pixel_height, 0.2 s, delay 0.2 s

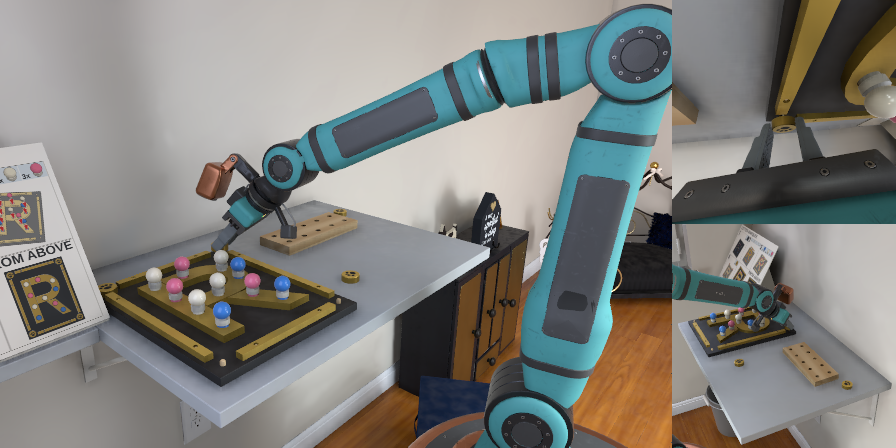R -217 392 1000, -63 75 22, -33 0 -94, 32. Camera 437, 0 33 94, 100 -1 0

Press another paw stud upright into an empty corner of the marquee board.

R224243038500500500490
